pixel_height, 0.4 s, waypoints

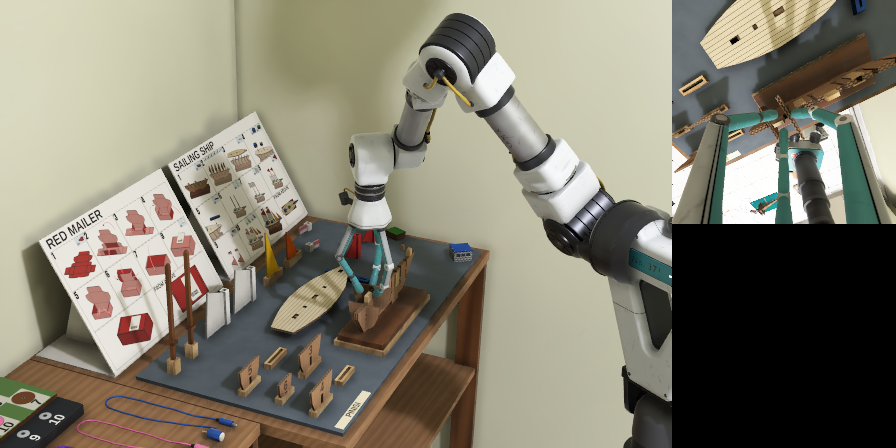R 77 990 1886, 2 100 3, 99 -2 14, 26, tips 0 -17 199, 17 9 199, -19 10 199. Base. Camera 1118, 0 41 91, 100 -1 0

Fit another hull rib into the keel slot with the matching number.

R372277141508504498496t500500500i498499500m503499500 B500500500
